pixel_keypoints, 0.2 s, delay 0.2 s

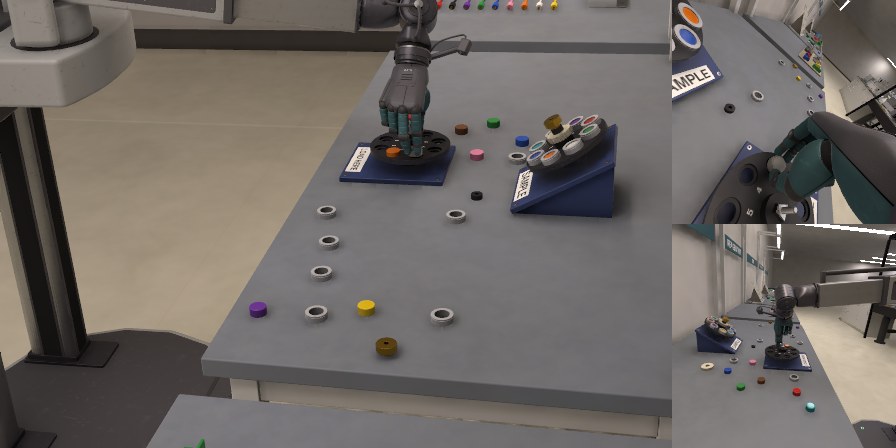R 137 -140 1953, 6 89 45, -30 44 -85, 17, tips 15 30 122, 23 63 123, 6 62 123, -8 30 71, -18 31 64. Base. Camera 831, -7 -89 -45

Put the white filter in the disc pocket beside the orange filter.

R575286501579379498575388504t501506498i499497499m500497499r500500499l501500500 B500500500
